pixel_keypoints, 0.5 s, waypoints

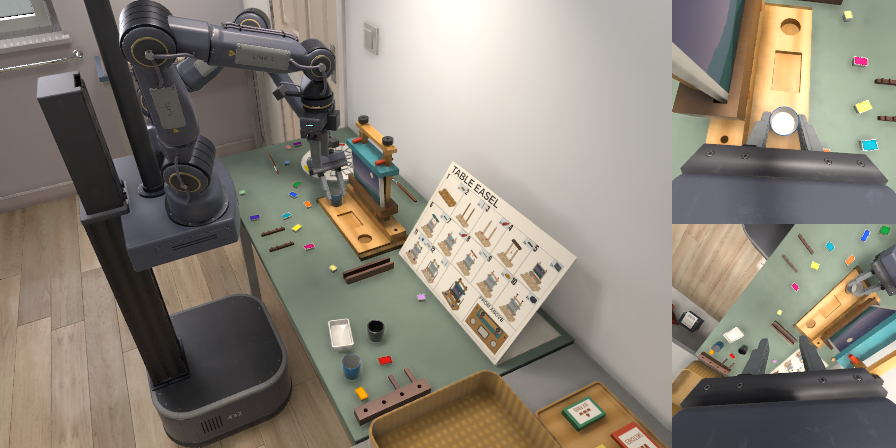R -35 -154 1136, 3 78 62, 28 -60 75, 43. L -1 -91 1509, 28 96 9, -91 29 -31, 38. Base. Camera 911, -4 -79 -62

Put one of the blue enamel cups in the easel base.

L488401504492461505506455503 B500500500
